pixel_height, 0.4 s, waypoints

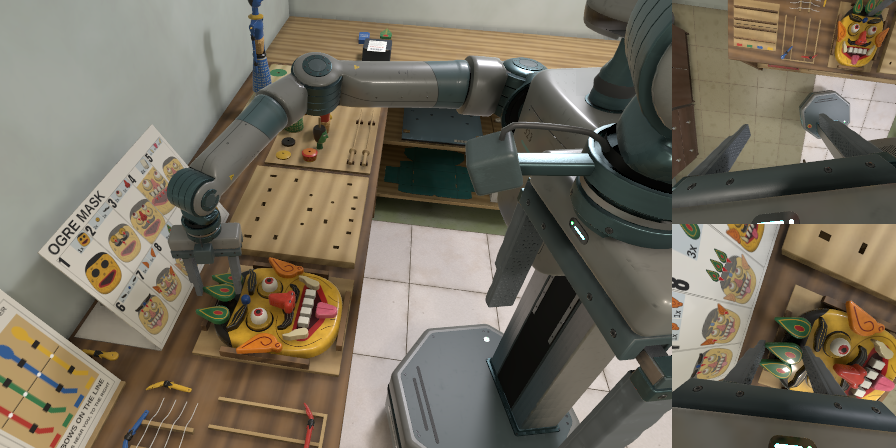R -234 749 601, 0 100 0, 100 0 7, 69. L 168 327 188, 0 100 0, -11 0 99, 128. Base. Camera 795, 1 68 73, 100 -2 0

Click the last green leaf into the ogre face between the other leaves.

R218286044500500500490 L533362468500500500500 B500500500
